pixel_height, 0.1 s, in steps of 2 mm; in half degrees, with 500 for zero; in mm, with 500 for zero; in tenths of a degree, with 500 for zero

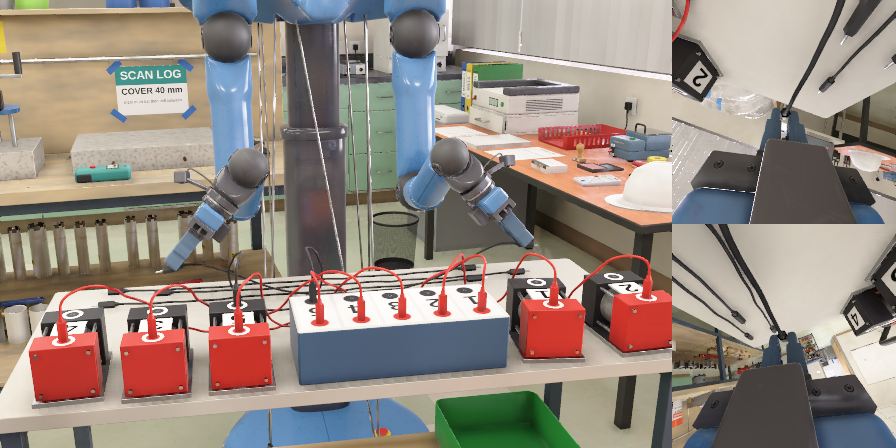R -308 464 1299, -63 74 -23, 14 -18 -97, 13. L 368 462 1404, 67 74 -5, -15 20 97, 13. Base. Camera 1399, 0 29 96, 100 1 0

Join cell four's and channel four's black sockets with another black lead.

R166246484489502488487 L512226483484503506487 B500500500
